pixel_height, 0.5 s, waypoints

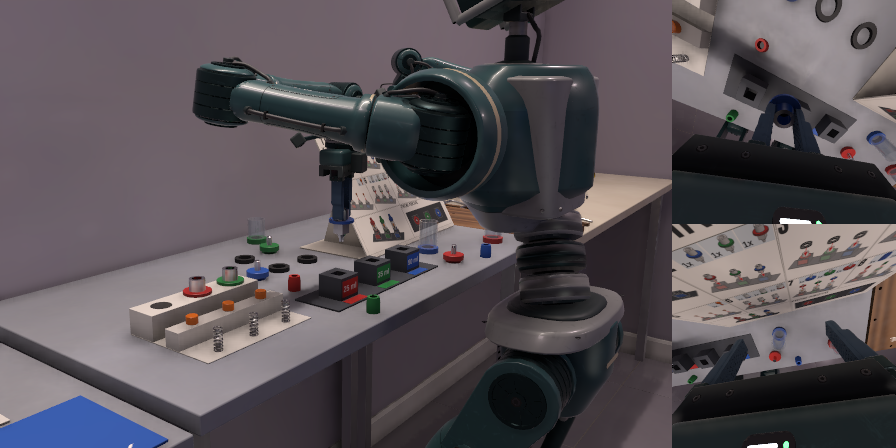R 160 189 1586, 0 100 0, 60 0 80, 110. L 12 260 1249, 0 100 0, 38 0 93, 25. Base. Camera 406, 0 22 98, 100 0 0

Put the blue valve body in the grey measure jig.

R403152217 L400211124501500500475 B500500500
